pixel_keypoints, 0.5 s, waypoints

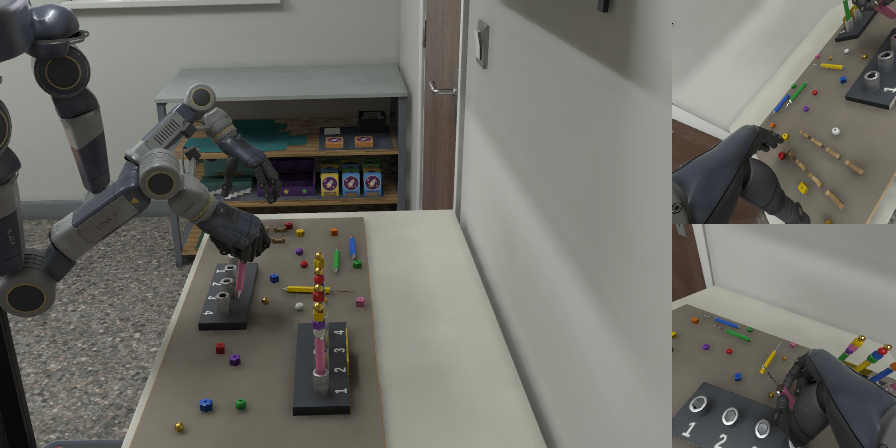R -167 59 1367, 2 72 70, 100 2 -5, 2, tips 18 34 106, 18 58 107, 7 44 66, -9 41 59, -21 41 54. L -199 -66 1704, 3 92 39, -93 -12 34, 96, tips 15 12 123, 21 -106 124, 4 -106 125, -13 -107 122, -28 -104 102. Base. Camera 1462, -3 -92 -39

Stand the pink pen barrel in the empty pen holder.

R389466533394488554402488555t500503499i501496498m500500500r499501500l500500499 L408380500 B500500500
